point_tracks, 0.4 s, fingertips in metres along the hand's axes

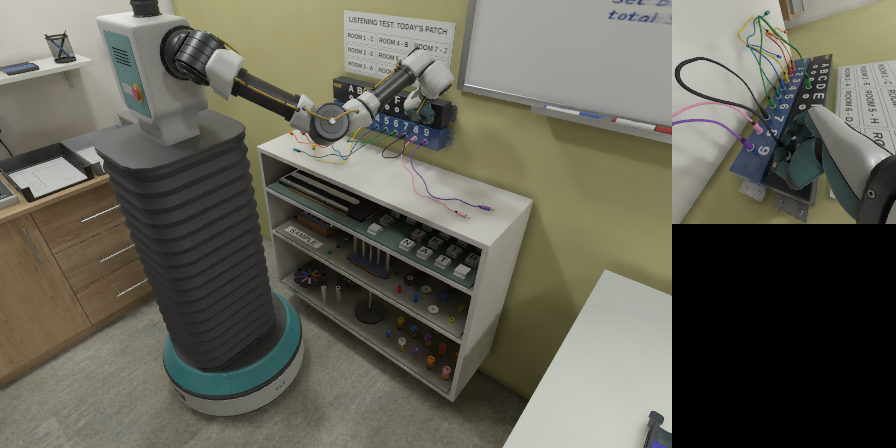R 277 -326 1312, 48 39 78, -71 -36 61, 1, tips 21 35 108, 19 56 108, 6 45 63, -10 43 56, -22 42 50. Base. Camera 1549, -3 -81 -58
0: (410.0, 95.4, 1.218)
1: (425.6, 120.2, 1.306)
2: (420.1, 118.9, 1.318)
3 thumb: (0.021, 0.035, 0.108)
4 index: (0.019, 0.056, 0.108)
5 middle: (0.006, 0.045, 0.063)
6 ring: (-0.010, 0.043, 0.056)
7 little: (-0.022, 0.042, 0.050)
base: (0.000, 0.000, 0.000)

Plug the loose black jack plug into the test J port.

0: (412.3, 95.7, 1.215)
1: (426.2, 120.1, 1.307)
2: (420.6, 118.9, 1.318)
3 thumb: (0.019, 0.050, 0.099)
4 index: (0.022, 0.042, 0.099)
6 ring: (-0.011, 0.043, 0.056)
7 little: (-0.021, 0.042, 0.050)
